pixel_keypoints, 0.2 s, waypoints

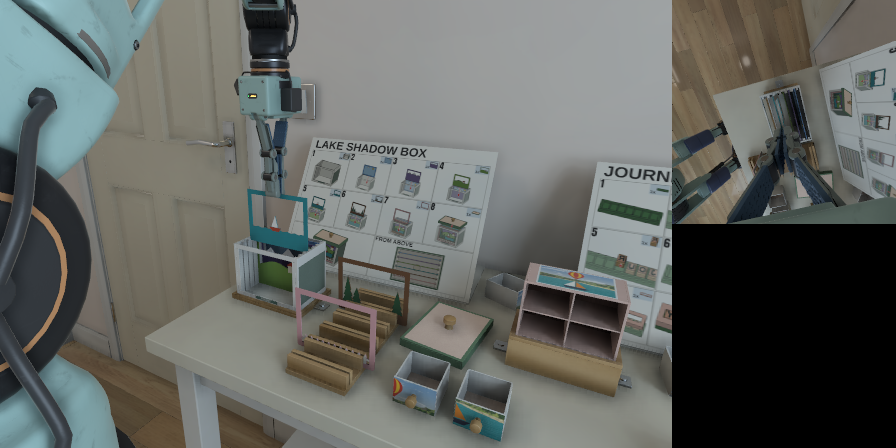R -107 -67 746, 0 95 31, 49 -27 83, 1. Base. Camera 400, 1 -95 -33

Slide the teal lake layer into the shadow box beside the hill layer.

R437356509436460512442457506 B500500500
